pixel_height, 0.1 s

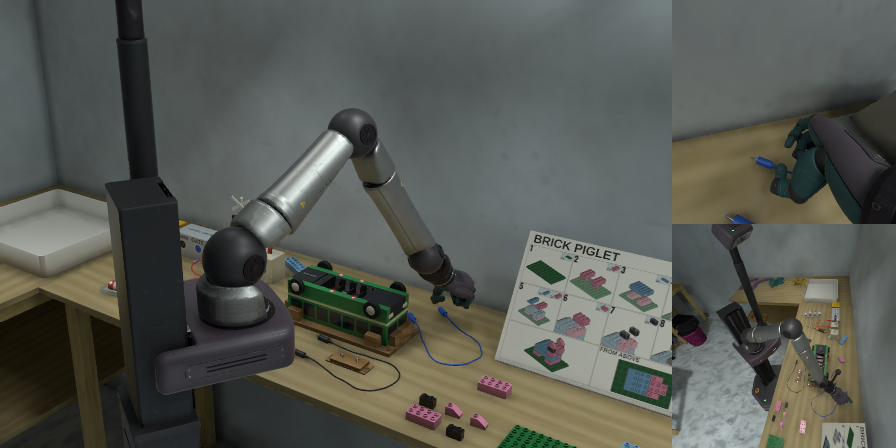R 279 893 1714, -13 90 42, 96 0 29, 15, tips 17 26 107, 17 68 108, 6 43 74, -10 40 66, -21 40 60. Base. Camera 943, 0 37 93, 100 0 0

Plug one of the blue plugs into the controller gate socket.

R448301047500499501501t500500500m500500500r500500500l500500500 B500500500
